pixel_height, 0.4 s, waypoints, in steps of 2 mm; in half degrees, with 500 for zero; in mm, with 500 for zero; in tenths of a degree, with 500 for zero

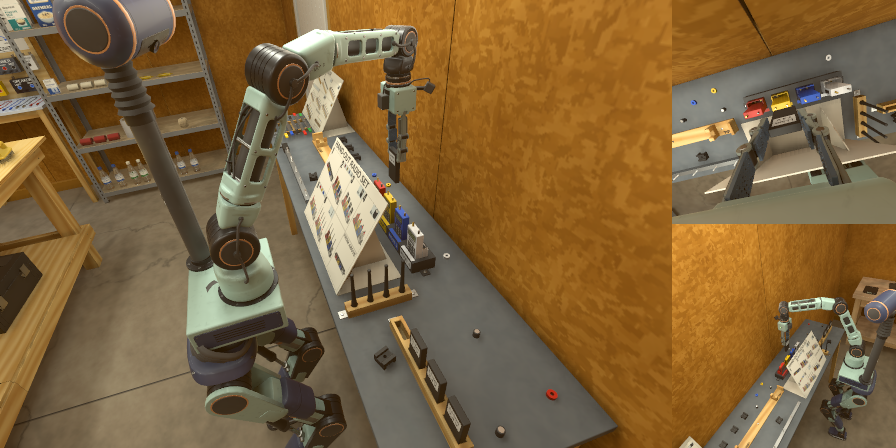R 133 457 915, 0 100 -1, 28 -1 -96, 50. Base. Camera 1590, -5 61 79, 100 9 0

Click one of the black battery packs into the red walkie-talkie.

R387152538501500499491 B500500500
